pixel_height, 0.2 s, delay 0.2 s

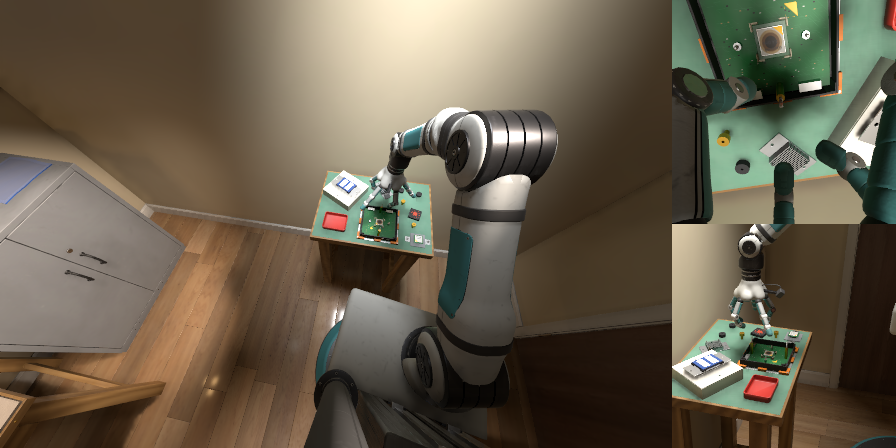R 196 716 552, -5 100 0, -30 -1 95, 63, tips 0 -48 147, 112 -37 130, 21 28 137, -21 29 137, -109 -35 133. Camera 834, 0 86 51, 100 0 0

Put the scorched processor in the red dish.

R383203120500509502483t500517487i501500499m497496496r503495495l496499496
